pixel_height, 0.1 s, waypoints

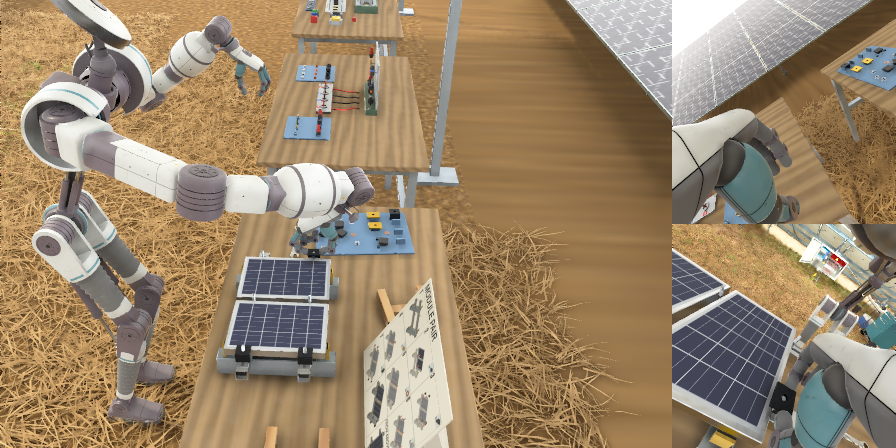R -40 1118 1482, 0 100 0, -100 0 6, 17, tips 24 32 133, 26 83 135, 9 56 79. L -297 942 2272, 0 100 1, -100 0 3, 40, tips 21 -28 153, 33 -89 155, 9 -88 155. Base. Camera 1232, 1 56 83, 100 -2 0

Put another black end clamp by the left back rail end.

R313256102500500500486t500507497i501491497m500500500 L252090290500500500499t500500500i501499500 B500500500
